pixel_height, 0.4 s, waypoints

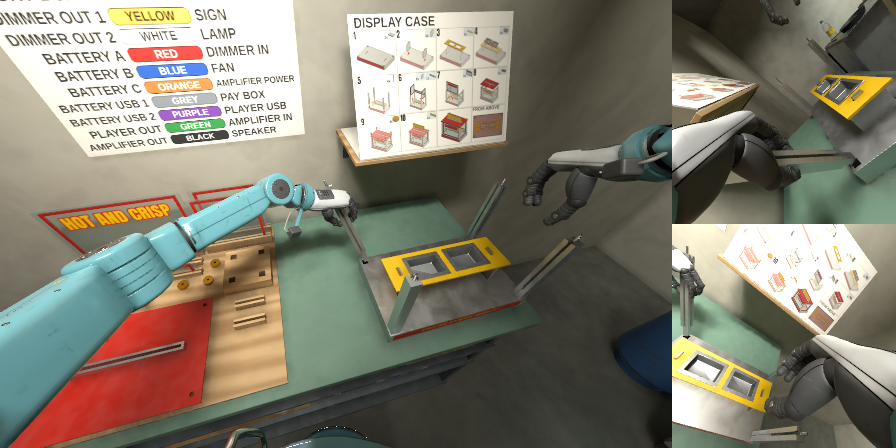R 361 277 319, 0 100 0, 0 0 100, 36, tips 15 21 124, 21 72 125, 4 72 126. L 25 455 476, 31 92 23, -88 37 -29, 19, tips 15 -30 125, 22 -64 126, 4 -64 125. Base. Head 0 45. Camera 648, 0 70 71, 100 0 0

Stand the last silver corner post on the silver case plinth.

R541207371t500500500i500499500m500500500 L344222181500501499485t502479493i499512496m500507497 B500500500 E501500
